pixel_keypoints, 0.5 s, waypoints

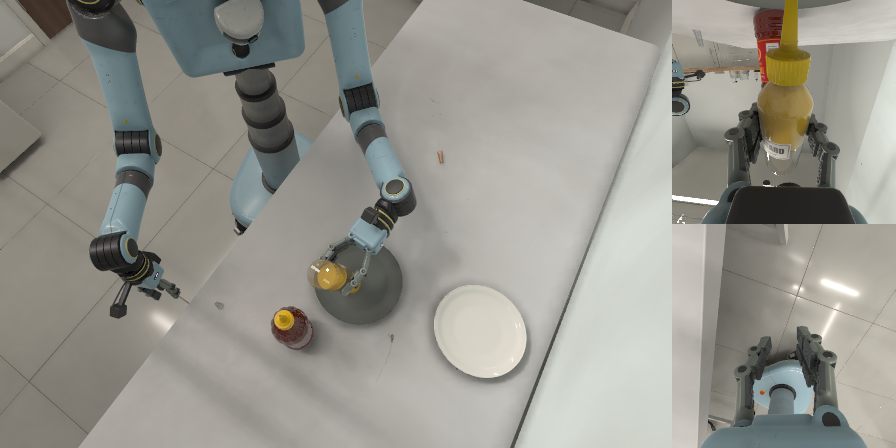R -424 173 919, 7 51 85, -98 -14 16, 34. L -8 115 735, -62 76 -21, 77 53 -35, 52. Camera 1612, -3 -40 -92

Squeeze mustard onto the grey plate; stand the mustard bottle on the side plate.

R307572500 L531516499507597502484570497
